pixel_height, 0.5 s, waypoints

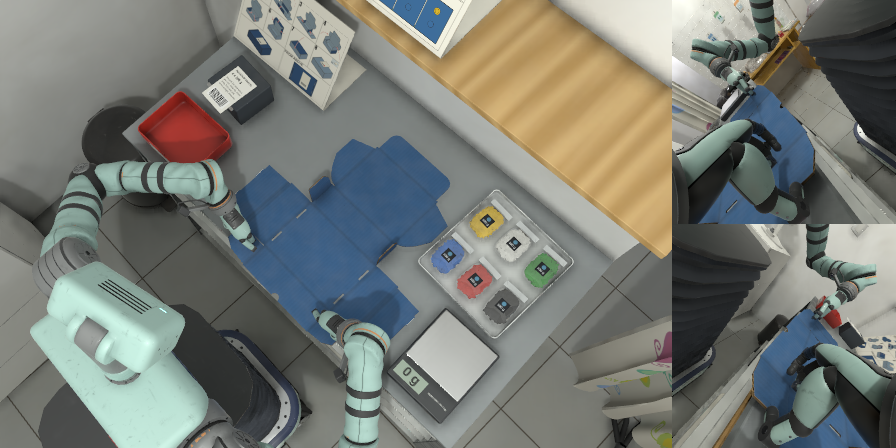R -59 1483 248, -1 100 1, -69 -1 72, 30, tips 14 9 91, 13 67 91, 5 37 63. L -267 1484 463, 1 100 -1, -70 1 72, 30, tips 13 -9 91, 13 -67 91, 5 -37 62. Base. Camera 1511, -3 95 32, 100 3 0

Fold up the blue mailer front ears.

R317314057482500483495t499504498i500500500m500500500 L251246056518500517484t498495498i500500500m500499500 B500500500
